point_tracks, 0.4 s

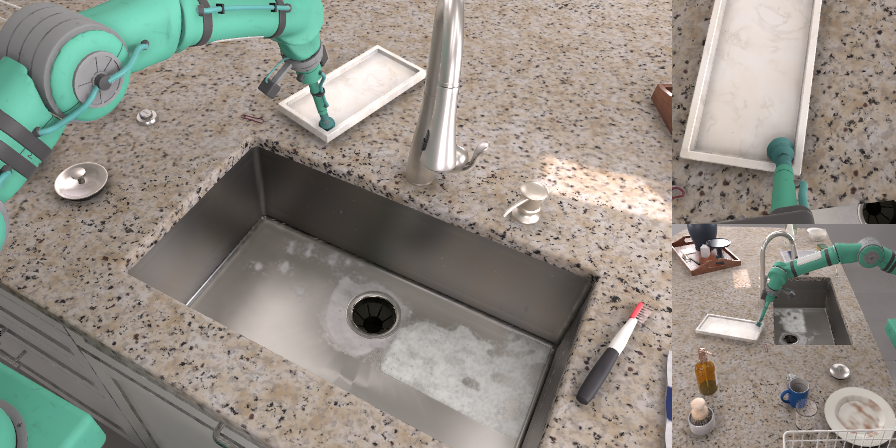R -16 -192 1161, 18 41 89, 89 33 -33, 40. Camera 1019, 0 -65 -76
0: (314.4, 88.9, 1.054)
1: (313.9, 122.2, 1.171)
2: (340.5, 130.4, 1.151)

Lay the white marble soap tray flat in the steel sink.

0: (322.6, 113.2, 1.008)
1: (318.0, 150.8, 1.120)
2: (345.9, 159.8, 1.101)
